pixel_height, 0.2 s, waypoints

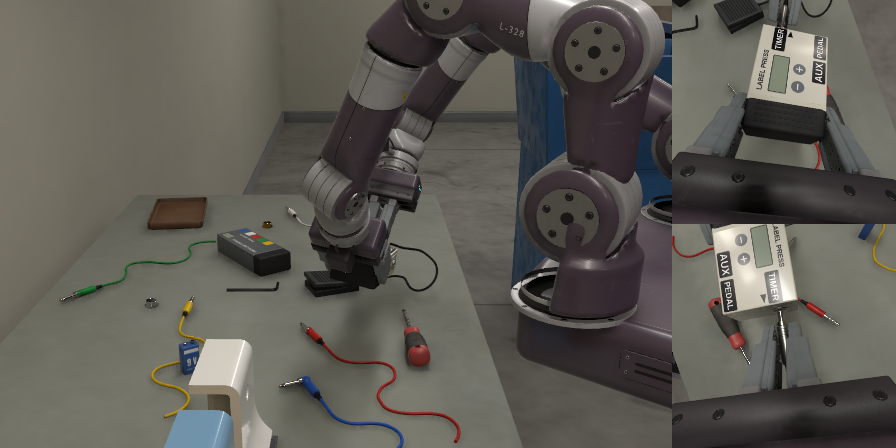R 56 428 1210, -31 74 -59, -93 -12 34, 12. L 28 420 1083, 14 71 69, 93 14 -33, 70. Base. Camera 577, 0 31 95, 100 1 0

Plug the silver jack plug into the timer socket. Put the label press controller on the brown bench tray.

R369242151498499500488 L357264157500500500490 B500500500
